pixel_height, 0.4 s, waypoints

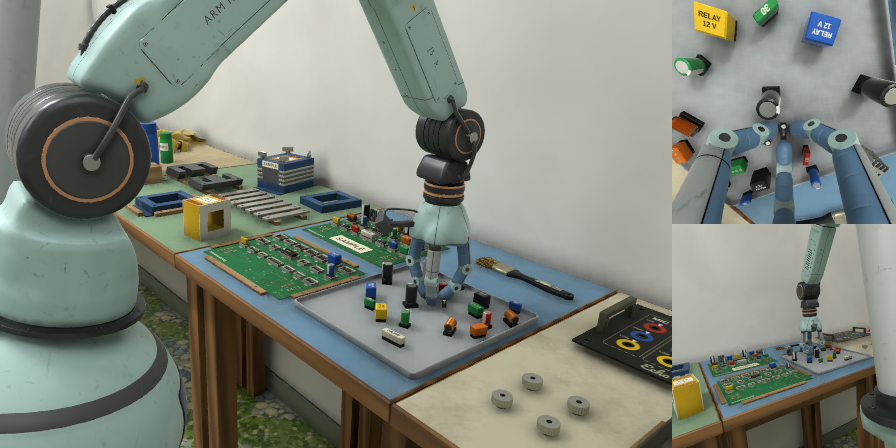R 167 392 860, 0 100 0, 31 0 95, 16, tips 0 -16 147, 14 8 146, -14 9 146. Base. Camera 411, 1 31 95, 100 -3 0

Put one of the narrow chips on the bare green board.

R433292018500500500489t500507500i495497500m505497500
